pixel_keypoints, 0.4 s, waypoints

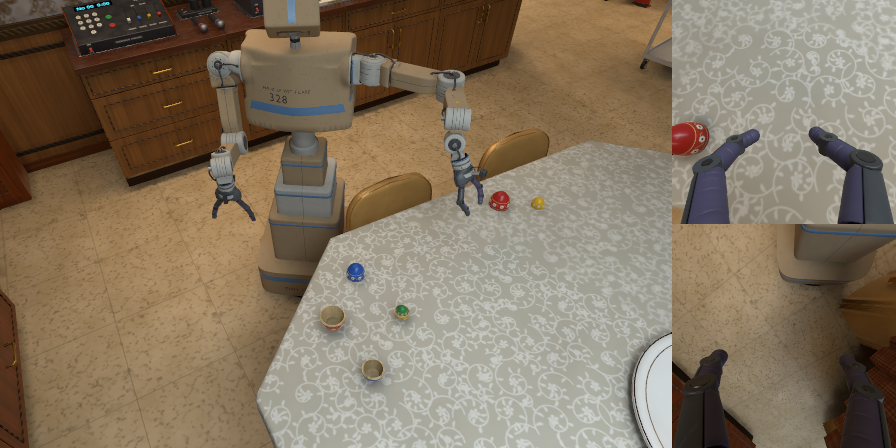R -382 -27 1705, 1 70 72, 99 6 -8, 126, tips 0 -74 146, 0 74 147. L 461 -60 1529, 37 85 37, -70 52 -49, 57, tips 0 37 146, 0 -36 147. Base. Camera 1191, -1 -70 -71

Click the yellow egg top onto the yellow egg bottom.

R392452500379486500417489500i500500500 L626424500629480500642463500t500500500i500500500 B449585522
